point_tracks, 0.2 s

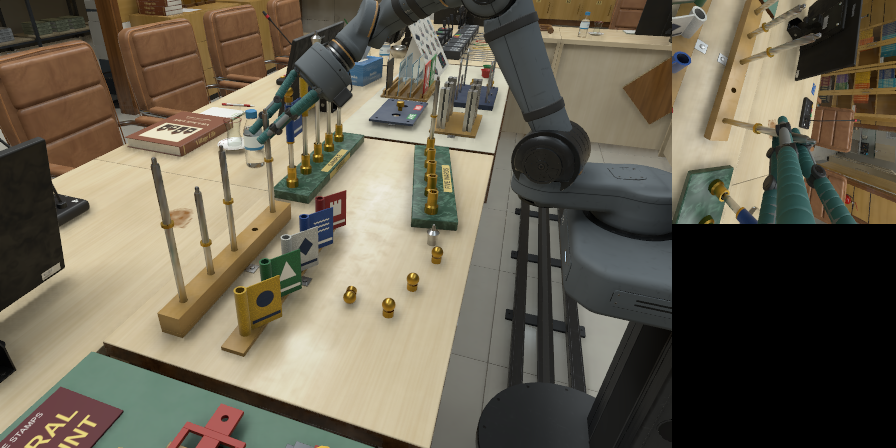R -145 -176 916, -72 68 11, -36 -23 -90, 19. Base. Camera 535, 0 -86 -52
0: (304.6, 89.7, 0.902)
1: (265.7, 137.4, 0.933)
2: (255.8, 129.4, 0.898)
base: (0.000, 0.000, 0.000)

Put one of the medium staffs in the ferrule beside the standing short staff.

0: (306.2, 66.1, 0.882)
1: (265.6, 114.8, 0.910)
2: (256.9, 107.0, 0.880)
